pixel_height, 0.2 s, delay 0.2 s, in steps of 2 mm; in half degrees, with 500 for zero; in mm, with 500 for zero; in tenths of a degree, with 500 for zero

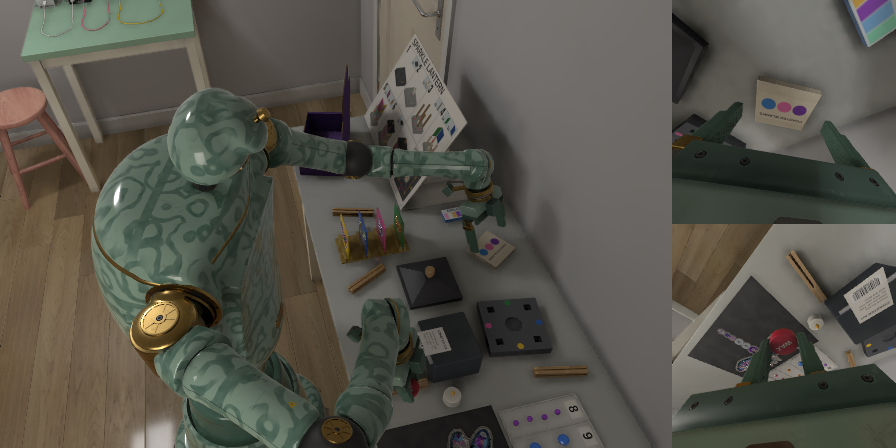R 99 1050 540, 25 97 -8, 30 0 95, 36. L 345 1155 1014, 25 93 -25, 70 0 72, 110. Base. Camera 1986, -3 73 68, 100 4 0

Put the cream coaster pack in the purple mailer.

R409385468500500500497 L489242403
